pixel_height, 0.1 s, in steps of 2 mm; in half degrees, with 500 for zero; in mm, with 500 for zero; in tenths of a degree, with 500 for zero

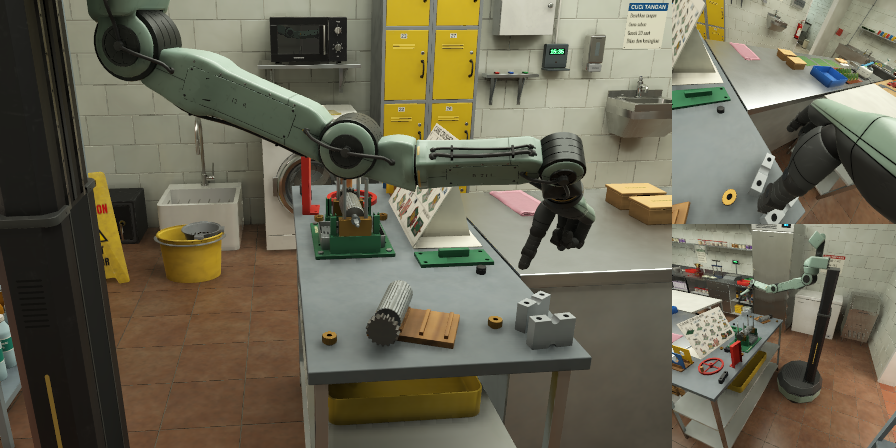R 405 445 1087, -16 97 19, 75 0 66, 81, tips 19 -12 148, 19 124 149, 8 52 90, -13 48 80. Base. Camera 1460, 0 33 94, 100 0 0

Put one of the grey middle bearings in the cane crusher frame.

R543261497500500500499t500501500i500500500m500500500r500500500 B500500500
